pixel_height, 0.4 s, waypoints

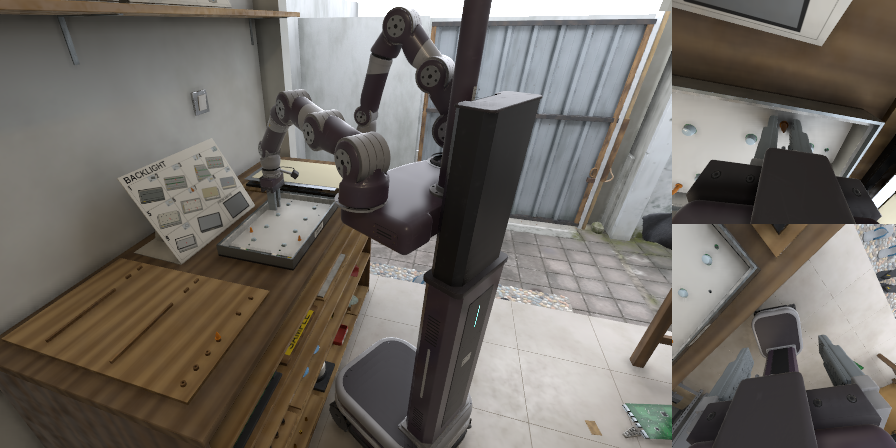R 96 486 1176, 0 100 0, 75 0 66, 94. L -242 606 1208, -1 100 0, 32 0 95, 20. Base. Camera 637, -1 50 87, 100 1 0

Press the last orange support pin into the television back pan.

R363177152 L274203036500500500502 B500500500
